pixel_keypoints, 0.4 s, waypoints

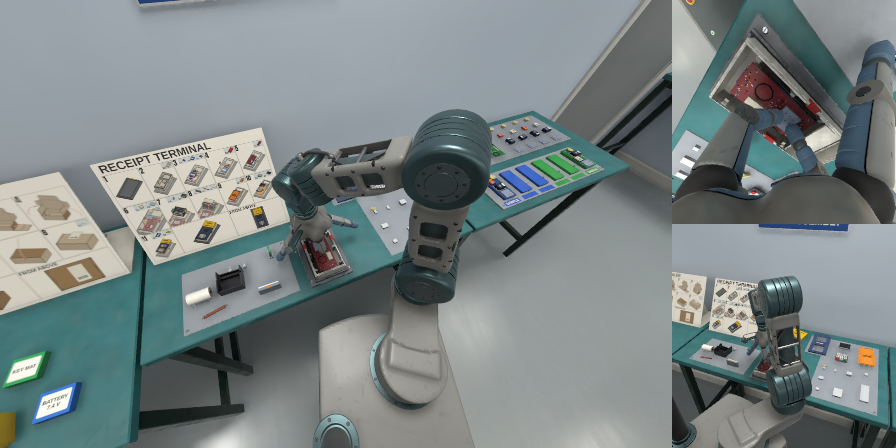R -51 54 695, 13 54 83, -39 -74 54, 11, tips 0 -14 158, 119 0 143, 0 16 158, -118 0 143. Base. Camera 637, 0 -59 -81

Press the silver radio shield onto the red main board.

R474495514484533516481525507t500503499i500500499m500495498r501500500 B500500500
